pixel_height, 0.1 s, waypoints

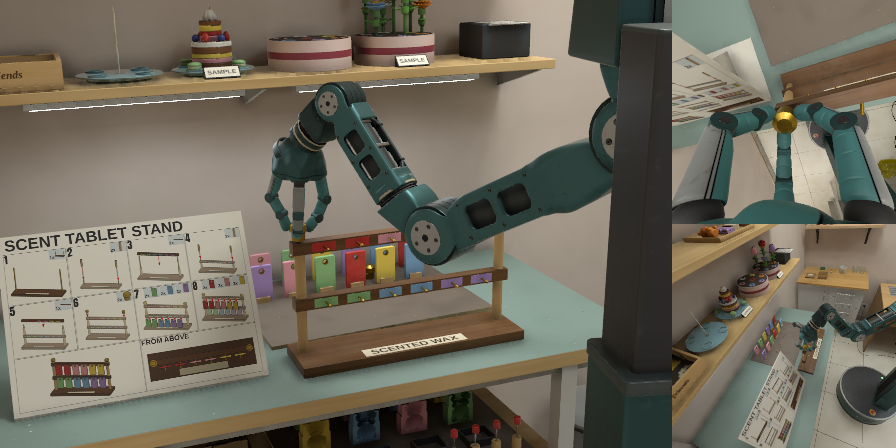R -78 409 1397, -8 99 12, 88 12 -45, 25, tips 0 -20 152, 19 11 152, -18 10 152. Base. Camera 667, -1 28 96, 100 3 0

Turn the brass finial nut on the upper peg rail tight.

R298225259500483499499t500499500i501500500m499500500 B500500500
